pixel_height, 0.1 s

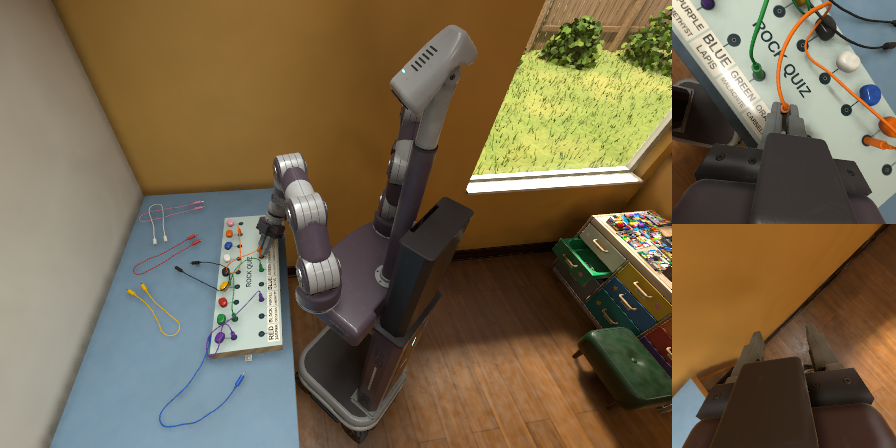R 317 784 1181, 12 84 53, 90 13 -41, 60. L -233 974 822, -33 83 -45, -81 0 59, 12. Base. Camera 1043, 3 70 71, 100 -5 0

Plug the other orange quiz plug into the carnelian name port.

R400160259 L262251057501500499488 B500500500
